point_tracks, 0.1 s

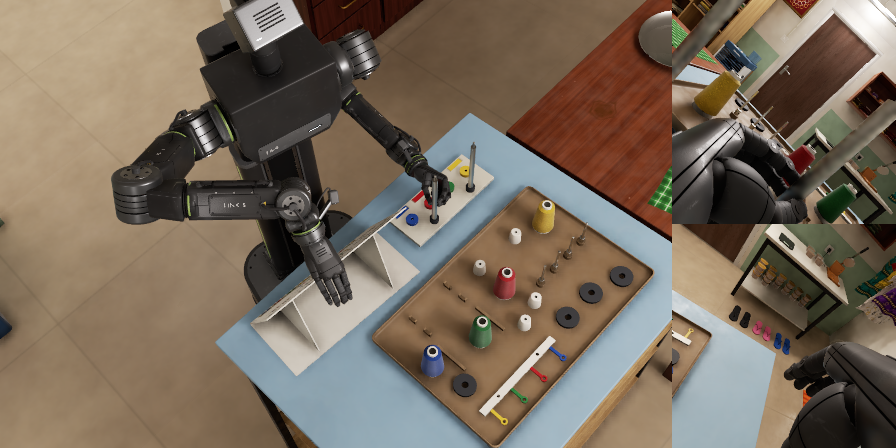R -2 109 1517, 11 53 84, 49 71 -50, 81, tips 13 -10 103, 18 89 104, 3 90 105, -11 90 102, -24 88 86. L 255 -59 1963, -11 86 -51, -99 -3 16, 9, tips 13 -29 104, 20 -51 105, 6 -50 105, -8 -36 47, -18 -35 43. Base. Camera 1763, -11 -53 -84
0: (327.1, 247.4, 1.416)
1: (321.7, 259.0, 1.543)
2: (346.5, 296.4, 1.492)
3: (0.013, -0.010, 0.103)
4: (0.018, 0.089, 0.104)
5: (0.003, 0.090, 0.105)
6: (-0.011, 0.090, 0.102)
7: (-0.024, 0.088, 0.086)
10: (435.7, 162.5, 2.023)
11: (428.1, 200.2, 1.965)
12: (439.3, 200.5, 1.960)
13: (0.013, -0.029, 0.104)
14: (0.020, -0.051, 0.105)
15: (0.006, -0.050, 0.105)
16: (-0.008, -0.036, 0.047)
17: (-0.018, -0.035, 0.043)
base: (0.000, 0.000, 0.000)

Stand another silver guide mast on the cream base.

0: (327.2, 247.5, 1.416)
1: (321.8, 259.1, 1.543)
2: (346.6, 296.6, 1.492)
10: (435.7, 163.1, 2.026)
11: (429.8, 200.7, 1.967)
12: (437.6, 201.0, 1.963)
13: (0.015, -0.047, 0.097)
14: (0.018, -0.042, 0.102)
15: (0.005, -0.041, 0.101)
16: (-0.008, -0.036, 0.046)
